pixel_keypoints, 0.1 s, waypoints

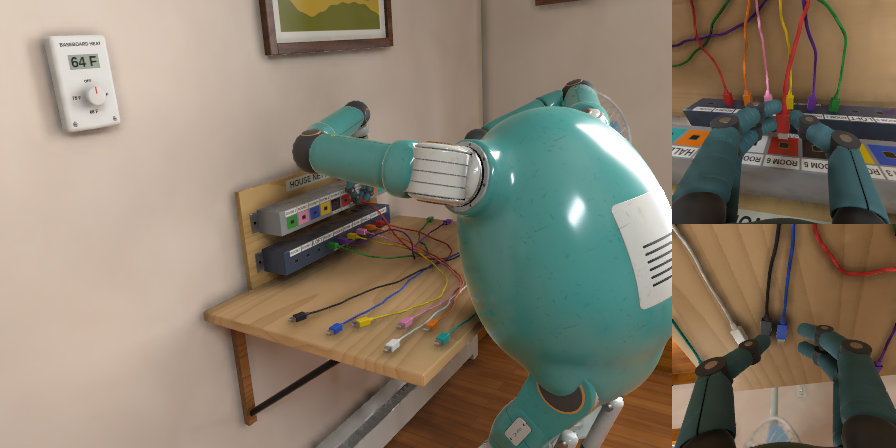R 419 -9 1657, 14 92 37, -75 -15 65, 29, tips 0 -24 145, 12 23 147, -12 23 147. L 68 -73 1598, 7 91 42, -63 37 -69, 8, tips 0 13 145, 12 -10 146, -12 -14 147. Base. Camera 553, -9 -96 -27

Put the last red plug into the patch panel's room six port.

R650437496661500491645494499t500499500i500501500m500500500 L521398500521461502526458498t500484493i500511496m500513495 B500500500
